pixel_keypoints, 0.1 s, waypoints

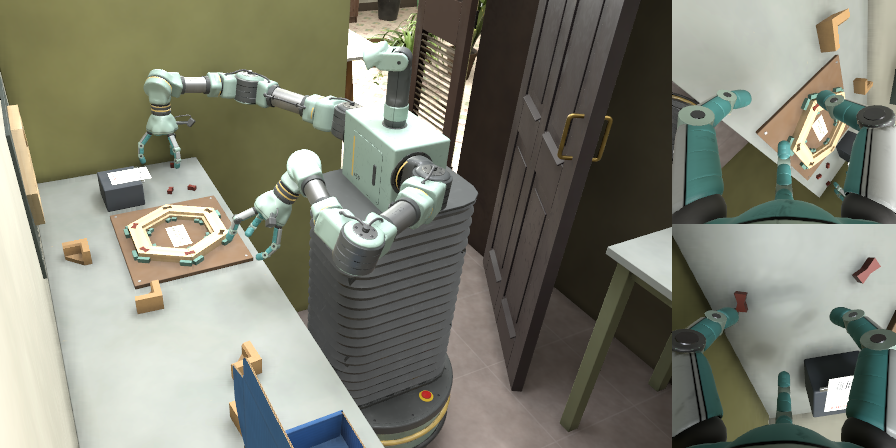R -548 -210 2003, -6 88 47, -19 45 -87, 112, tips 0 -64 147, 56 32 147, -56 32 147. L -219 42 1547, -62 72 33, -68 -28 -68, 83, tips 0 49 146, 43 -25 146, -43 -25 147. Base. Camera 1013, 5 -84 -55

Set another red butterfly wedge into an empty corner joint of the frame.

R327347502340389498322409515t500510500i485491500m515491500 L438471500392516498427533501t500500500i500500500m499500500 B500500500
